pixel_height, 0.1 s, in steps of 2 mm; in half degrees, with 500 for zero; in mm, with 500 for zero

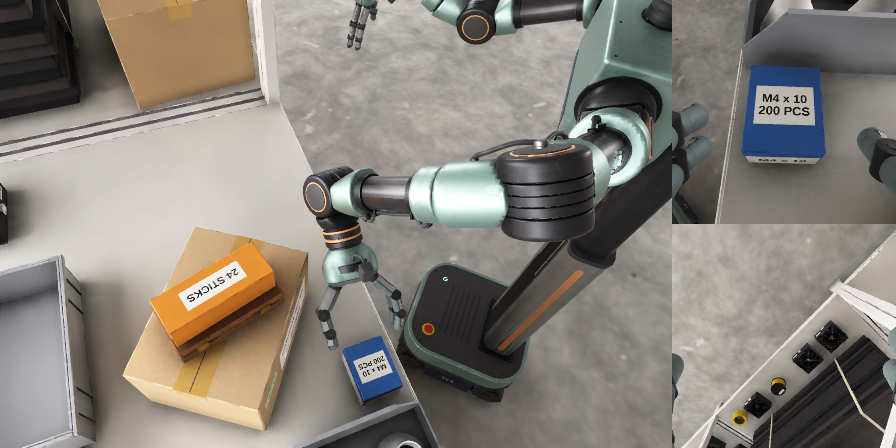R 122 796 1188, 0 100 0, -40 0 -92, 126, tips 0 -75 146, 12 74 147, -12 74 147. L 87 737 281, 26 67 -69, -94 0 -35, 95, tips 0 57 146, 12 -55 147, -12 -55 147. Camera 1958, 4 83 55, 100 -5 0

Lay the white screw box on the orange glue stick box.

R363028581500500500500 L365335605500500500501t500500500i500500500m500500500
